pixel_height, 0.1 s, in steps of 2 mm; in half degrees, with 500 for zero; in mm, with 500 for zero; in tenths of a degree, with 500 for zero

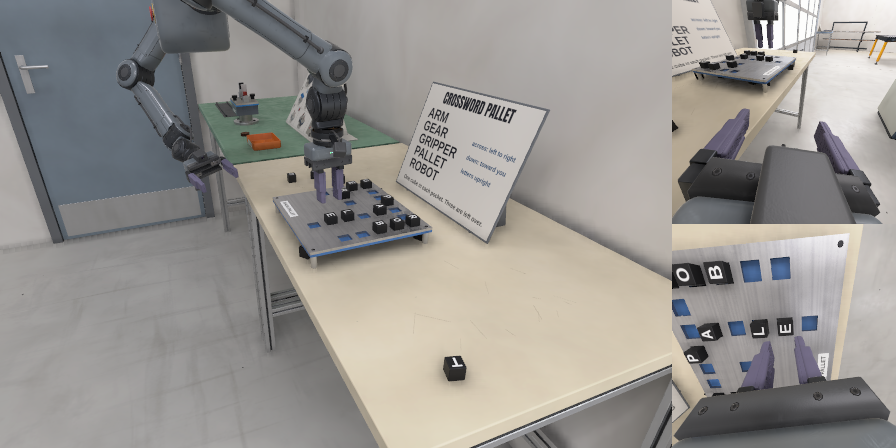R -21 380 912, 1 100 1, -89 1 -46, 31. L -343 431 1162, 65 17 -74, -76 18 -63, 94. Base. Camera 1324, -1 45 89, 100 2 0

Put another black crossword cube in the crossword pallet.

R324181479500463501500 L218178447500500500500 B500500500
